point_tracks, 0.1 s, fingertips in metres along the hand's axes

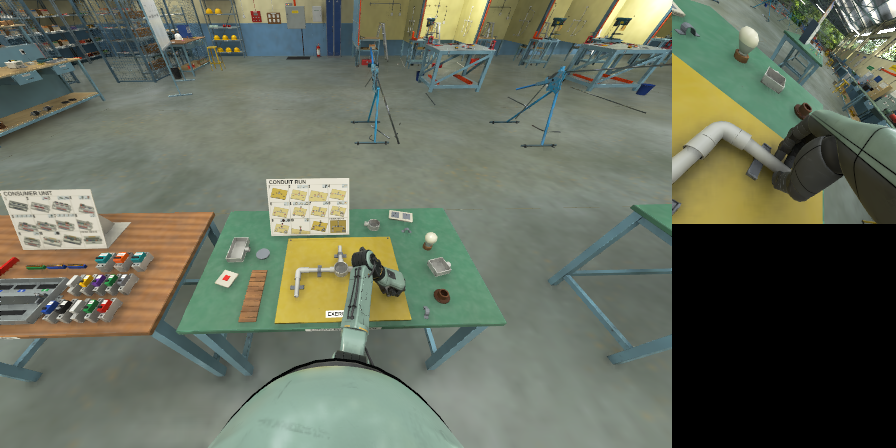R 222 280 947, 1 73 68, 100 -2 1, 15, tips 19 40 148, 30 74 150, 8 73 150, -13 52 67. Base. Head 0 45. Camera 891, 0 -71 -71
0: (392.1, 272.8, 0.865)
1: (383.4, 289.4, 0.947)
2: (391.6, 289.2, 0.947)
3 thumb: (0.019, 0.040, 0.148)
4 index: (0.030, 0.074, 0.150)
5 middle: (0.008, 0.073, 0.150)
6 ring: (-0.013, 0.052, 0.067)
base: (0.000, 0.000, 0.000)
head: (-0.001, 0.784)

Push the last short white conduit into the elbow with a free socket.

0: (392.1, 271.7, 0.869)
1: (385.2, 288.3, 0.950)
2: (389.9, 288.2, 0.950)
3 thumb: (0.020, 0.050, 0.145)
4 index: (0.030, 0.069, 0.149)
5 middle: (0.008, 0.067, 0.147)
6 ring: (-0.013, 0.051, 0.068)
